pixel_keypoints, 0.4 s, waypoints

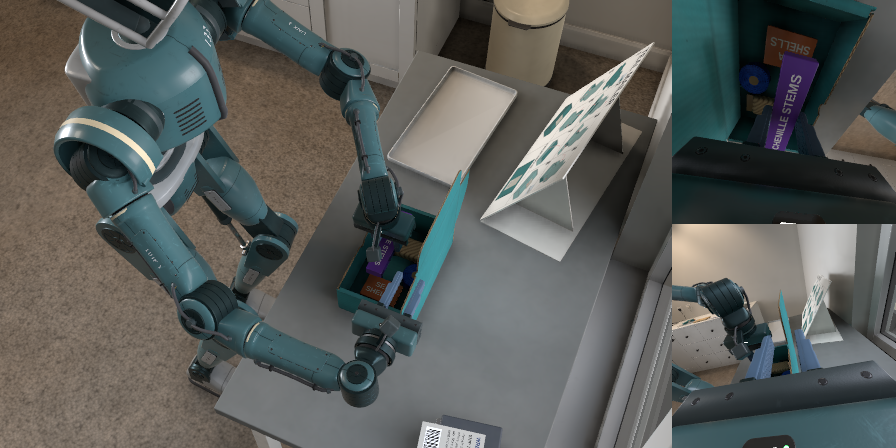R 127 105 1469, 43 -74 52, 90 34 -26, 30. L 105 36 1690, 14 42 90, -90 -33 30, 33. Base. Camera 2322, -5 -56 -83

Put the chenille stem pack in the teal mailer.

R543670500558580500584595500 L545491503540524502561536503 B500500500
